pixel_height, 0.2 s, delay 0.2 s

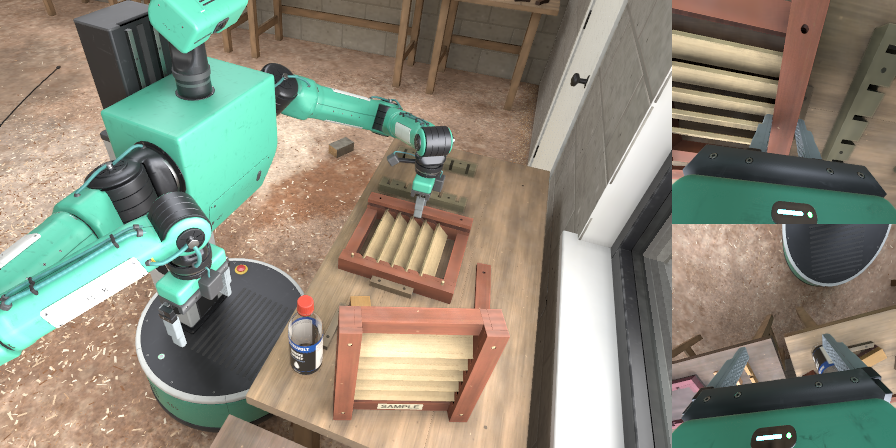R -206 655 482, 0 100 0, 46 0 89, 110. L 255 795 944, 0 100 -1, 37 0 93, 34. Base. Camera 859, 2 67 74, 100 -4 0

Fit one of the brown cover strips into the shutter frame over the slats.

R202312205500500500500 L418210054500500500490 B500500500
